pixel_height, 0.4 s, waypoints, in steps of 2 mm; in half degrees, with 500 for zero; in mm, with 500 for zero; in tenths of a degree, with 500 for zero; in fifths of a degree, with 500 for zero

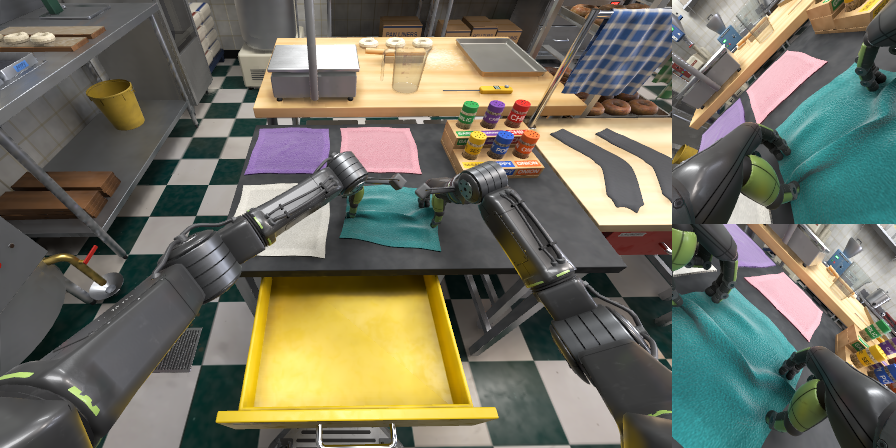R 242 549 497, 1 100 0, -14 0 99, 54, tips 15 12 125, 24 82 126, 7 81 125, -10 40 66, -21 39 60. L 46 545 519, -1 100 0, -13 0 -99, 38, tips 15 -19 124, 24 -72 125, 6 -73 125, -10 -40 66, -21 -39 60. Base. Head 0 50. Camera 1410, 0 77 64, 100 0 0

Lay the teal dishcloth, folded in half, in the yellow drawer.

R427214426500500500499t500501499i500500499m500499500r500501500l500500500 L352206430500500500498t500497500i500500500m500500500r500500499l499500499 B500500500
